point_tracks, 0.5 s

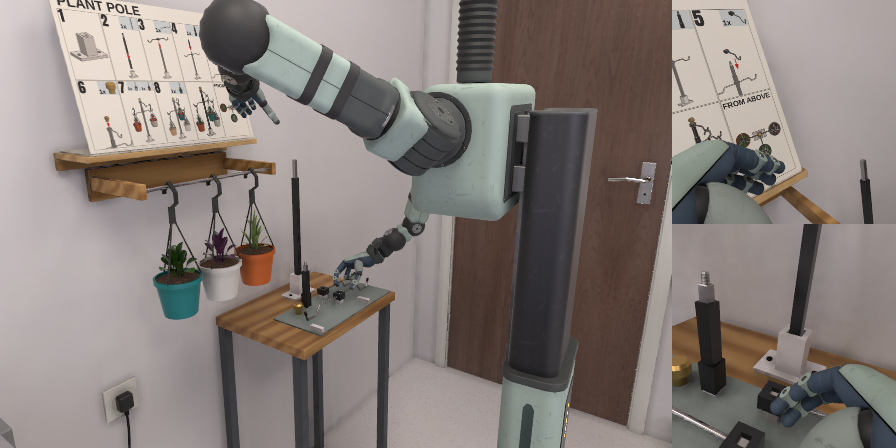R 25 180 1470, -38 87 -32, -81 -14 57, 42, tips 12 12 104, 20 66 105, 5 67 105, -8 34 55. L -160 -241 1072, 40 54 74, 64 42 -65, 81, tips 13 10 103, 18 -89 104, 3 -89 105, -11 -90 102. Base. Camera 1333, -1 -97 -26
0: (358.1, 247.6, 1.509)
1: (352.1, 285.2, 1.452)
2: (335.1, 280.8, 1.488)
3: (0.012, 0.012, 0.104)
4: (0.020, 0.066, 0.105)
5: (0.005, 0.067, 0.105)
6: (-0.008, 0.034, 0.055)
10: (231.5, 70.7, 0.983)
11: (274.8, 119.4, 1.040)
12: (249.9, 106.8, 1.105)
13: (0.013, 0.010, 0.103)
14: (0.018, -0.089, 0.104)
15: (0.003, -0.089, 0.105)
16: (-0.011, -0.090, 0.102)
base: (0.000, 0.000, 0.000)

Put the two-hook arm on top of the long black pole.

0: (353.7, 256.5, 1.497)
1: (345.4, 294.2, 1.445)
2: (332.7, 290.8, 1.472)
3: (0.012, 0.020, 0.104)
4: (0.020, 0.058, 0.105)
5: (0.005, 0.057, 0.105)
6: (-0.008, 0.034, 0.054)
10: (231.2, 70.7, 0.983)
11: (274.6, 119.4, 1.040)
12: (249.7, 106.8, 1.105)
